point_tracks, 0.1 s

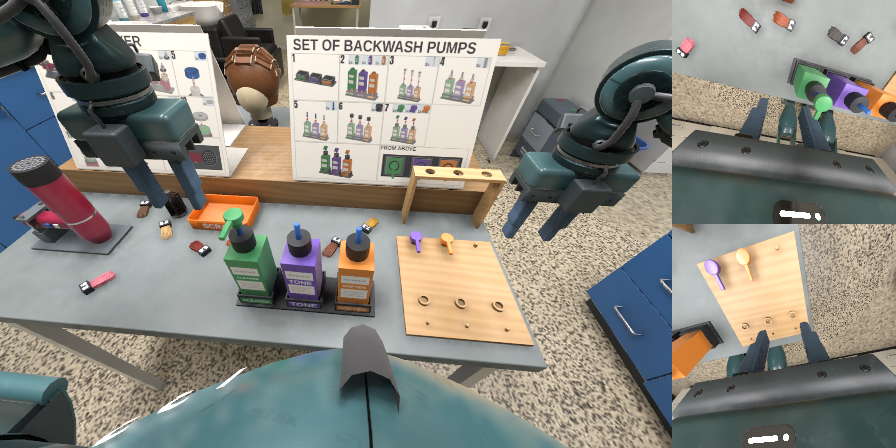R 298 10 395, 1 70 71, 99 7 -9, 44. L -212 -35 341, 0 69 72, 100 4 -5, 44. Base. Head 5 46. Camera 464, 0 -69 -72
0: (580.3, 161.5, 0.309)
1: (506.0, 227.7, 0.398)
2: (550.0, 230.8, 0.392)
10: (122.2, 104.9, 0.255)
11: (199.9, 197.8, 0.340)
12: (153.5, 196.1, 0.343)
base: (0.000, 0.000, 0.000)
head: (0.089, 0.803)

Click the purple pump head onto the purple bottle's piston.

0: (531.0, 169.3, 0.351)
1: (473.5, 227.5, 0.439)
2: (512.7, 230.0, 0.434)
10: (66.9, 100.6, 0.247)
11: (160.9, 196.6, 0.332)
12: (113.4, 195.2, 0.335)
